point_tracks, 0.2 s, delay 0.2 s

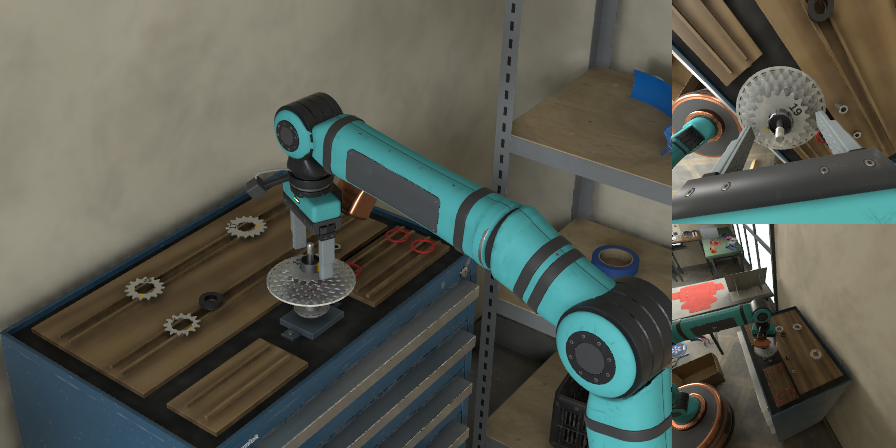R -36 49 1742, 1 85 52, -45 -46 76, 86. Camera 1073, -1 -85 -52
0: (310.2, 187.2, 1.680)
1: (326.6, 271.1, 1.702)
2: (297.3, 238.2, 1.783)

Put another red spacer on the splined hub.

0: (335.0, 170.8, 1.749)
1: (348.9, 245.4, 1.787)
2: (322.3, 226.8, 1.836)
